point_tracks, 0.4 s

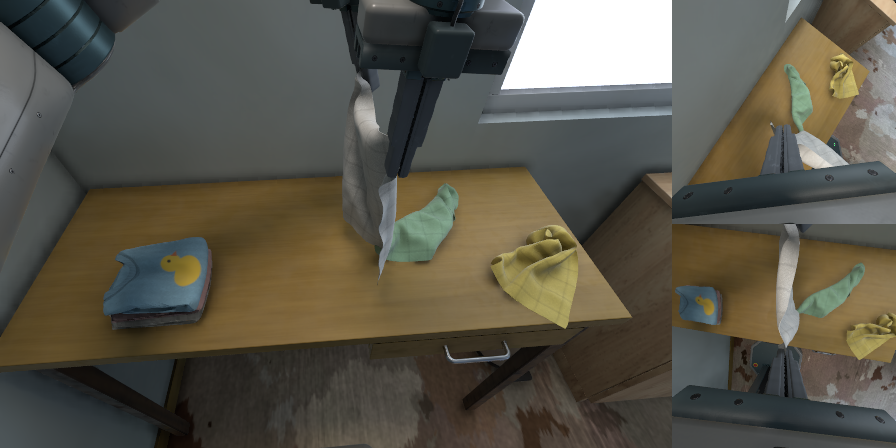R 73 -71 390, -8 66 75, 99 -1 11, 2. L 53 -228 526, 24 62 74, 71 41 -57, 2. Base. Head -5 49. Camera 1418, 0 -66 -75
0: (425.3, 58.1, 0.300)
1: (387.7, 162.7, 0.389)
2: (405.5, 162.9, 0.391)
10: (352.9, -4.7, 0.437)
11: (373.2, 81.8, 0.520)
12: (362.7, 79.6, 0.532)
base: (0.000, 0.000, 0.000)
head: (-0.081, 0.851)

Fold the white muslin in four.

0: (423.8, 57.8, 0.301)
1: (387.3, 162.5, 0.389)
2: (404.0, 162.7, 0.391)
10: (350.7, -4.5, 0.437)
11: (371.4, 81.8, 0.520)
12: (361.9, 79.8, 0.532)
head: (-0.082, 0.851)
